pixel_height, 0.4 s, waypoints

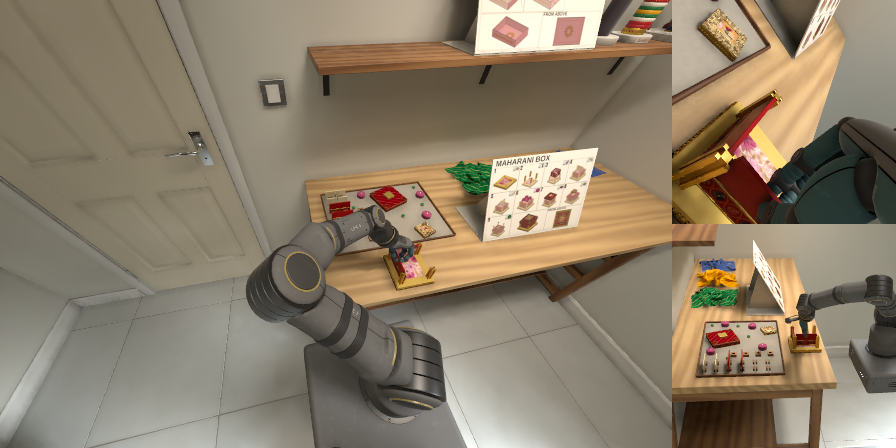R 200 601 391, 7 99 -14, 98 -4 18, 0, tips 12 31 104, 17 43 105, 4 44 105. Base. Camera 681, 0 75 67, 100 0 0

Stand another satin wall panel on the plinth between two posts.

R397259069500500500500t501508497i500494498m500498499 B500500500
